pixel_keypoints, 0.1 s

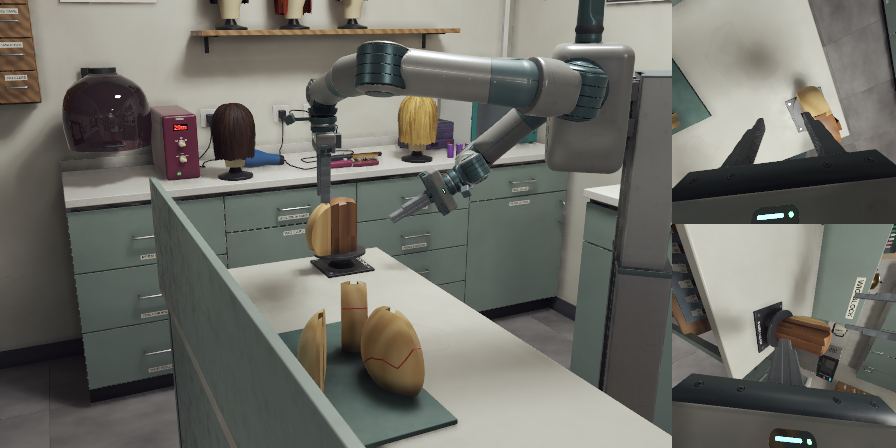R 163 -18 1820, -85 52 3, -50 -81 -31, 0. L -32 -76 1694, 0 96 28, -13 -28 95, 72. Base. Camera 635, -1 -96 -28

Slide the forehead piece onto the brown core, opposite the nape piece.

R594455500559493500555485500 L489388469491453470488465468 B500500500
